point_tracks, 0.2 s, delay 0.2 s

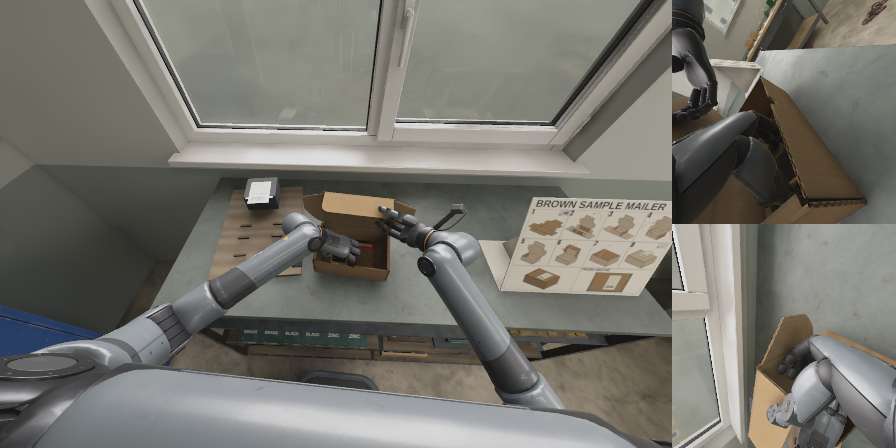R 139 -32 645, -81 -51 30, 23 20 95, 46, tips 15 13 123, 26 74 124, 6 77 125, -15 77 121. L 13 109 759, 7 37 93, -99 -9 11, 70, tips 17 -4 124, 27 -89 125, 6 -91 125, -16 -90 121. Base. Head 5 52. Camera 1545, 0 -62 -79
0: (421.7, 233.6, 0.609)
1: (382.9, 208.9, 0.614)
2: (383.5, 214.6, 0.677)
3: (0.015, 0.013, 0.123)
4: (0.026, 0.074, 0.124)
5: (0.006, 0.077, 0.125)
6: (-0.015, 0.077, 0.121)
10: (336.7, 245.3, 0.647)
11: (325.9, 253.8, 0.764)
12: (352.1, 256.7, 0.754)
13: (0.017, -0.004, 0.124)
14: (0.027, -0.089, 0.125)
15: (0.006, -0.091, 0.125)
16: (-0.016, -0.090, 0.121)
base: (0.000, 0.000, 0.000)
head: (0.089, 0.907)

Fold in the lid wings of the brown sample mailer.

0: (413.3, 240.1, 0.647)
1: (380.6, 212.2, 0.665)
2: (377.3, 222.4, 0.711)
3: (0.017, 0.020, 0.123)
4: (0.026, 0.075, 0.124)
5: (0.006, 0.077, 0.124)
6: (-0.014, 0.071, 0.121)
10: (337.5, 247.4, 0.657)
11: (325.5, 255.5, 0.772)
12: (351.6, 259.0, 0.764)
14: (0.027, -0.093, 0.124)
15: (0.006, -0.090, 0.125)
16: (-0.016, -0.091, 0.121)
base: (0.000, 0.000, 0.001)
